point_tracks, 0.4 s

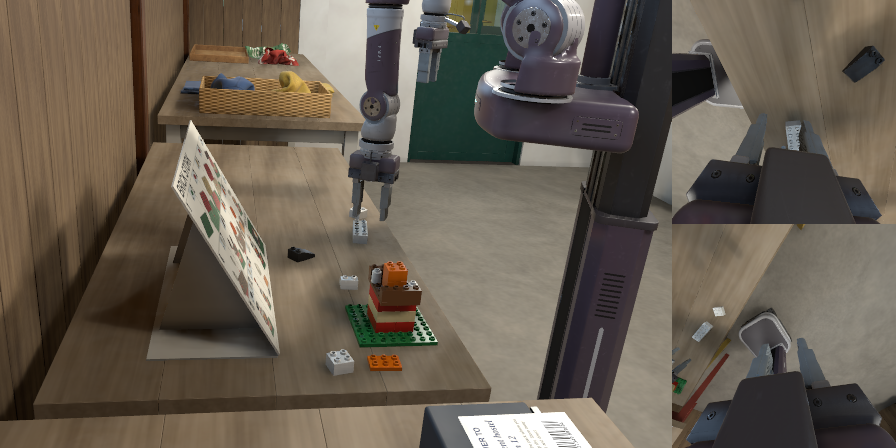R 234 -376 1628, -7 93 35, 54 -26 80, 37. L 72 -26 1326, -7 94 34, -95 -17 28, 47. Base. Camera 525, 7 -93 -35
0: (432.2, 27.4, 1.585)
1: (421.3, 77.1, 1.605)
2: (430.9, 75.3, 1.651)
10: (374.4, 154.8, 1.285)
11: (353.9, 208.2, 1.336)
12: (385.0, 213.4, 1.317)
base: (0.000, 0.000, 0.000)

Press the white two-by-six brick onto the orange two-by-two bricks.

0: (432.1, 27.5, 1.586)
1: (421.2, 77.1, 1.606)
2: (430.8, 75.5, 1.651)
10: (368.1, 158.2, 1.366)
11: (348.1, 209.4, 1.409)
12: (378.4, 211.8, 1.409)
